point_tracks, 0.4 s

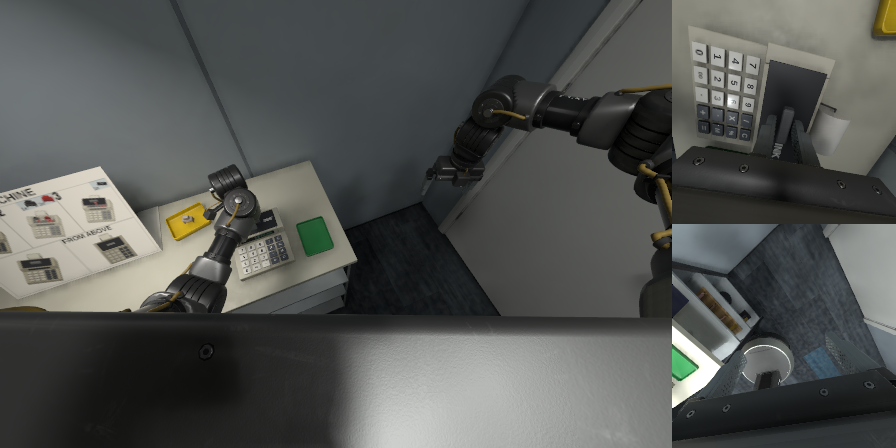R 316 -98 748, 0 48 88, 100 1 0, 110. L -270 -5 823, -1 48 88, -38 -82 44, 23. Camera 1603, 0 -48 -88
0: (461.0, 161.1, 0.643)
1: (420.9, 189.2, 0.748)
2: (465.5, 189.6, 0.748)
10: (238.9, 200.9, 0.718)
11: (249.5, 216.2, 0.833)
12: (252.6, 227.0, 0.814)

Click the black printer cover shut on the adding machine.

0: (461.0, 161.3, 0.643)
1: (420.9, 189.3, 0.749)
2: (465.5, 189.8, 0.748)
10: (238.1, 199.3, 0.710)
11: (247.7, 210.9, 0.832)
12: (253.2, 230.0, 0.799)
